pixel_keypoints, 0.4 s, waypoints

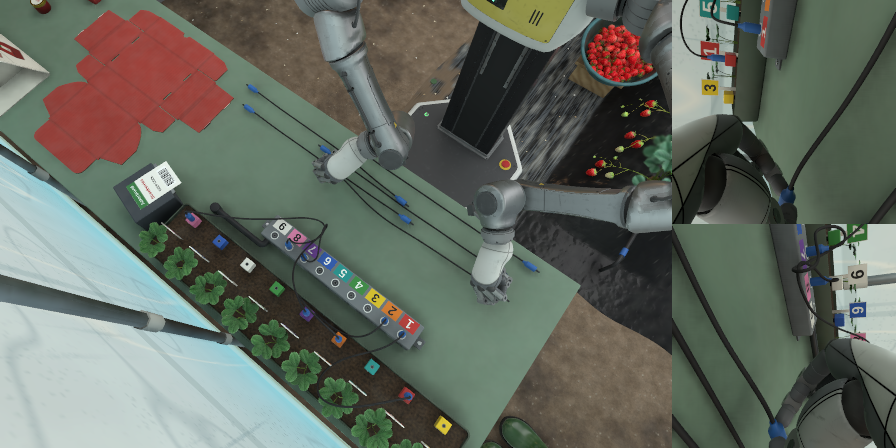R -33 -149 1070, -51 -19 84, -64 73 -23, 4, tips 17 32 122, 20 57 124, 7 47 77, -11 43 69. L 374 160 950, 58 64 51, 62 -75 23, 0, tips 18 -40 122, 19 -65 124, 7 -47 71, -11 -45 63. Base. Camera 1817, -3 -32 -95

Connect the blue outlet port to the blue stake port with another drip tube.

R511418500488409499484416501t500504499i500497498m500500496r500501497 L640557500665597501659610500t500496499i501505498m500500500r500500500 B500500500
